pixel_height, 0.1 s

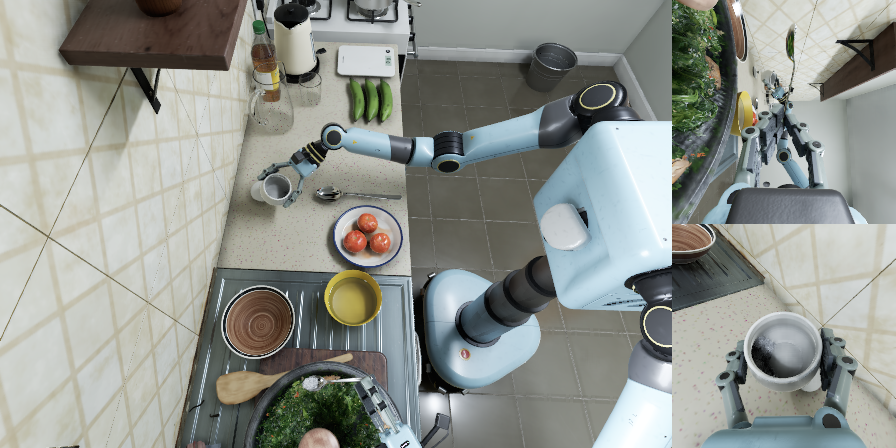R -168 869 575, -73 49 -47, -66 -35 67, 84. L 67 788 71, -50 -3 86, 6 -100 1, 2. Camera 965, 1 88 48, 100 -1 0

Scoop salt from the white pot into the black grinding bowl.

R272206091488507488490 L365382177500500500498
